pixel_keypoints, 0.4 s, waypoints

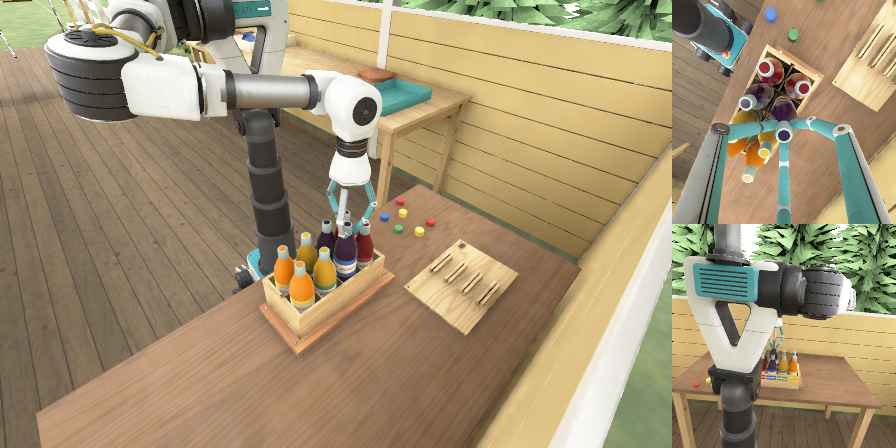R 26 14 724, -2 75 66, 67 49 -55, 18, tips 0 -16 198, 13 7 199, -13 7 198. Base. Camera 721, 2 -76 -66

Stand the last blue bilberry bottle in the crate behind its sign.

R511466540506521529513529541t500515495i480487491m519489492 B500500500
